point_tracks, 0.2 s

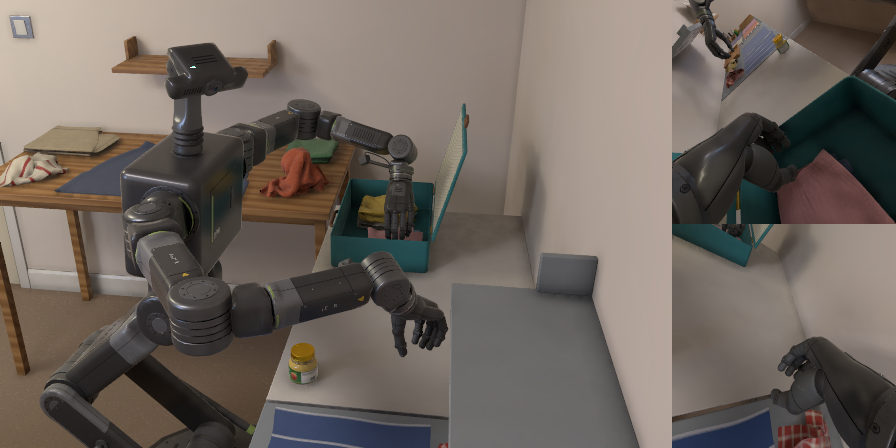R 141 226 1359, 0 89 45, 69 -33 65, 28, tips 15 25 124, 21 68 125, 4 69 125, -13 69 122, -27 71 109. L 148 23 1920, 1 90 44, 15 -44 89, 29, tips 15 -25 124, 21 -68 125, 4 -69 125, -13 -69 122, -27 -71 109. Base. Camera 951, 0 -90 -44
0: (412.5, 289.0, 1.305)
1: (401.7, 349.1, 1.343)
2: (417.7, 337.9, 1.375)
3: (0.015, 0.025, 0.124)
4: (0.021, 0.068, 0.125)
5: (0.004, 0.069, 0.125)
6: (-0.013, 0.069, 0.122)
7: (-0.027, 0.071, 0.109)
10: (392.2, 190.1, 1.867)
11: (391.6, 227.5, 1.942)
12: (390.1, 235.7, 1.898)
13: (0.015, -0.025, 0.124)
14: (0.021, -0.068, 0.125)
15: (0.004, -0.069, 0.125)
16: (-0.013, -0.069, 0.122)
17: (-0.027, -0.071, 0.109)
base: (0.000, 0.000, 0.000)

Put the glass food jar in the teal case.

0: (412.6, 288.9, 1.306)
1: (401.7, 349.1, 1.344)
2: (417.8, 337.8, 1.375)
4: (0.021, 0.069, 0.125)
6: (-0.013, 0.068, 0.122)
7: (-0.028, 0.070, 0.109)
10: (392.6, 178.9, 1.850)
11: (392.0, 217.0, 1.924)
12: (390.4, 225.2, 1.881)
14: (0.021, -0.069, 0.125)
15: (0.004, -0.070, 0.125)
16: (-0.013, -0.068, 0.122)
